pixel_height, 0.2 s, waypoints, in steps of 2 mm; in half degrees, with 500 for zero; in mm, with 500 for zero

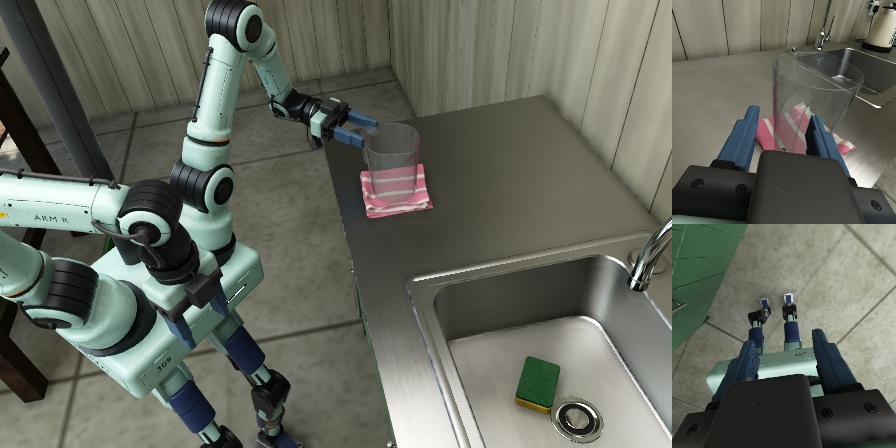R -276 641 498, 0 100 0, -59 0 -81, 59. L -14 707 1060, 84 16 -51, -53 7 -85, 52. Camera 1733, -8 68 73, 99 12 0

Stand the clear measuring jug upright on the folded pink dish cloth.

R203321546500501500500 L350124518499499500500
